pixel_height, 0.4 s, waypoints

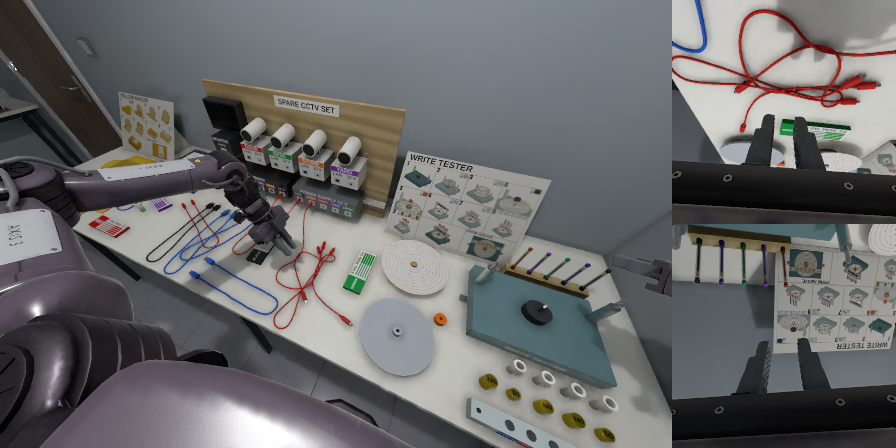R 532 343 230, 12 61 78, -99 0 16, 26. L -138 535 412, 48 86 -20, 39 0 92, 18. Base. Head 24 46. Camera 658, 0 72 69, 100 0 0

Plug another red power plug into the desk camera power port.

R633263315 L288263111503551503500 B500500500
